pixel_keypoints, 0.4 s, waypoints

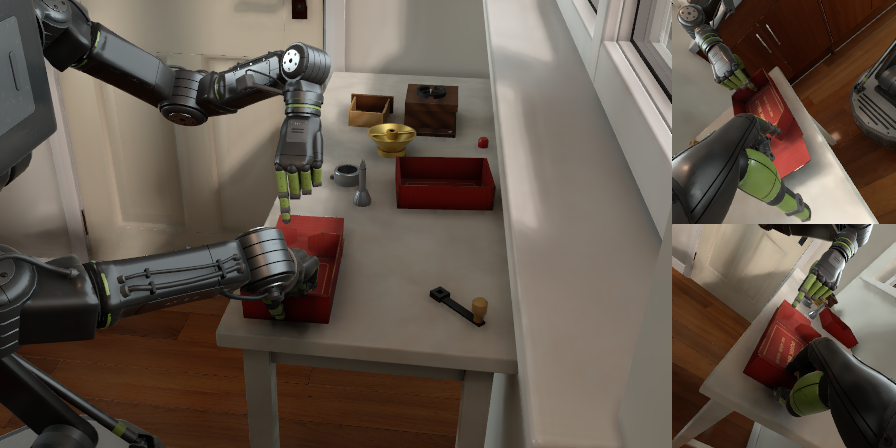R -78 121 1076, 4 76 65, 14 -65 75, 0, tips 16 41 122, 16 57 124, 7 46 63, -10 43 56, -22 42 51. L -74 -45 1285, 2 82 58, 13 -57 81, 71, tips 15 12 123, 15 -105 124, 6 -44 74, -10 -41 66, -21 -39 59. Base. Camera 663, 0 -87 -50

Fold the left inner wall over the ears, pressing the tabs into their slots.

R437542505442642504445626504t502513495i502486494m500499500r500500500l501500500 L475359491479436487472472496t500487504i500515504m500501498r500500500l500500500 B500500500
